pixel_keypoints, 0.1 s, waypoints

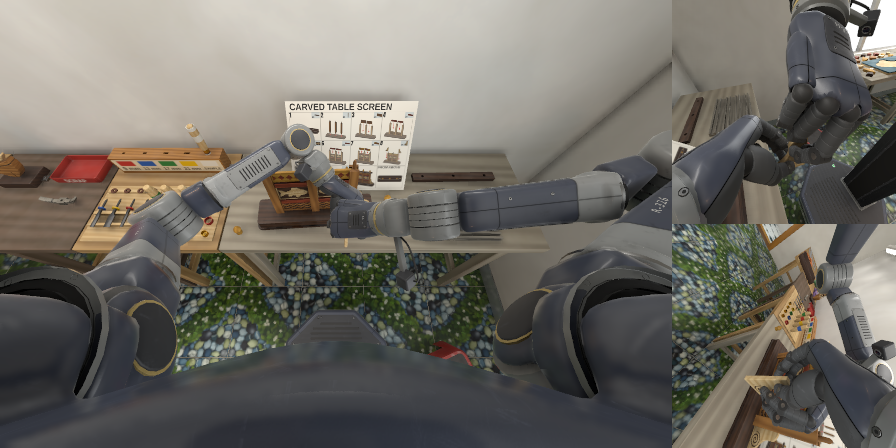R 25 12 529, 0 5 100, -100 -1 0, 3, tips 15 38 124, 24 56 125, 6 56 125, -10 43 56, -22 41 51. L 27 13 573, 0 88 47, -100 -1 3, 4, tips 15 -36 125, 24 -56 125, 7 -56 125, -10 -40 65, -21 -39 59. Base. Head 0 62. Camera 707, 0 -47 -88

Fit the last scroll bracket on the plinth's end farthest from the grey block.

R512503501513506500507506501t500504499i499498499m500498499r500500500l500500500 L511438500506506500512506500t502482494i498508497m499509496r500500496l501499496 B500500500 E498499
